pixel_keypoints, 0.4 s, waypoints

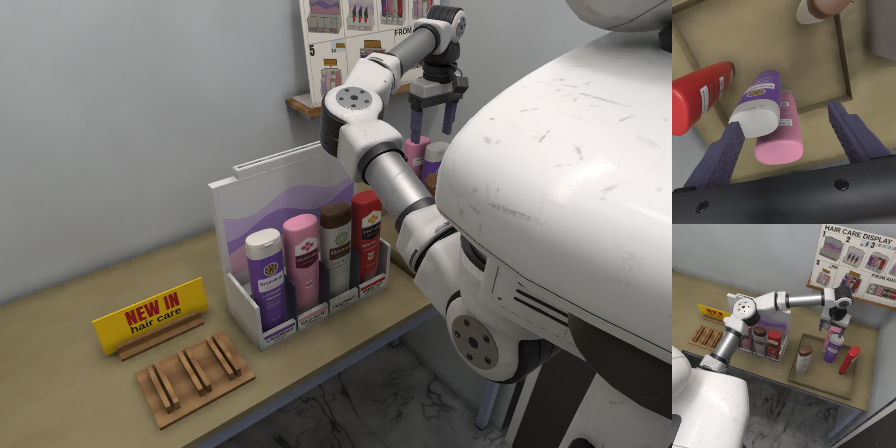R 209 -200 1047, 0 82 57, -85 30 -44, 80. Base. Camera 701, 0 -82 -57

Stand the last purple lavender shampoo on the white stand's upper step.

R608285535618356533584369535 B500500500
